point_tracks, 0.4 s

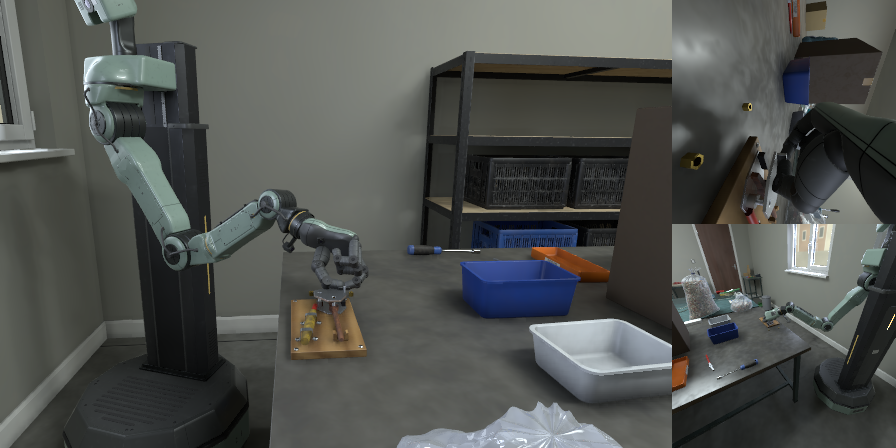R 19 133 833, 14 79 -60, 99 -12 8, 0, tips 22 46 128, 26 64 130, 8 52 80, -13 49 71. Base. Camera 361, 1 -98 -22
0: (335.9, 240.2, 0.904)
1: (339.6, 288.8, 0.832)
2: (349.2, 287.5, 0.833)
3: (0.022, 0.046, 0.128)
4: (0.026, 0.064, 0.130)
5: (0.008, 0.052, 0.080)
6: (-0.013, 0.049, 0.071)
base: (0.000, 0.000, 0.000)

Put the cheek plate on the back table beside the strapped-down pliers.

0: (353.9, 231.6, 0.905)
1: (359.0, 279.3, 0.832)
2: (368.7, 278.1, 0.834)
3: (0.024, 0.056, 0.122)
4: (0.027, 0.054, 0.124)
5: (0.008, 0.053, 0.077)
6: (-0.013, 0.051, 0.068)
